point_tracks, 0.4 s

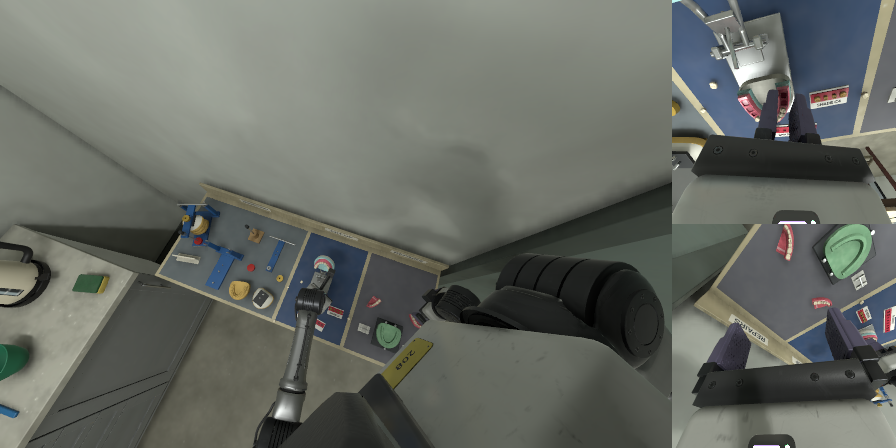R 289 255 693, 0 35 94, -76 61 -23, 94. L -58 274 852, 11 22 97, 74 63 -23, 17. Base. Camera 961, 0 -35 -94
0: (446.4, 305.0, 0.581)
1: (440.5, 293.0, 0.706)
2: (415.9, 318.4, 0.680)
10: (313.4, 298.3, 0.735)
11: (323.5, 298.6, 0.847)
12: (316.3, 291.7, 0.856)
base: (0.000, 0.000, 0.000)

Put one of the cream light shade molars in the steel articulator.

0: (446.3, 304.9, 0.581)
1: (440.4, 292.9, 0.707)
2: (415.8, 318.3, 0.681)
10: (299.4, 285.0, 0.743)
11: (311.1, 286.5, 0.855)
12: (303.5, 280.4, 0.863)
